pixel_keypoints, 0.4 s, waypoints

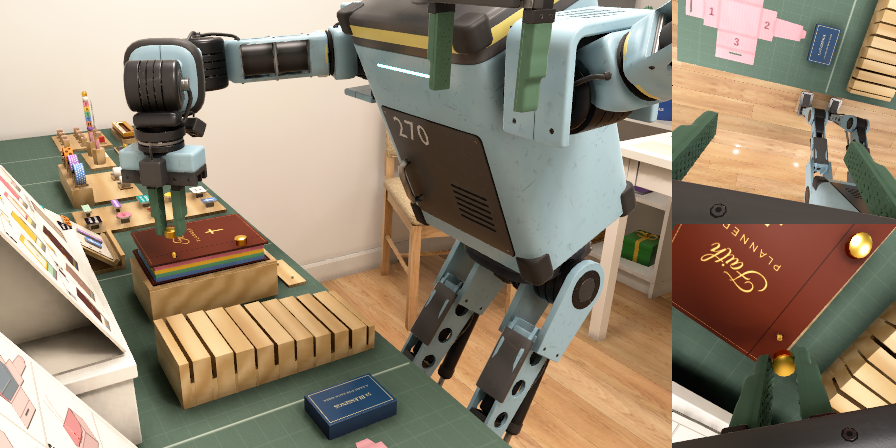R -246 4 944, 1 93 38, 99 6 -16, 19. L 135 -129 593, 1 92 38, -49 -33 81, 110. Base. Camera 506, 0 -93 -38

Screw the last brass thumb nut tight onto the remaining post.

R327394508330508507342509510 L653112500 B500500500
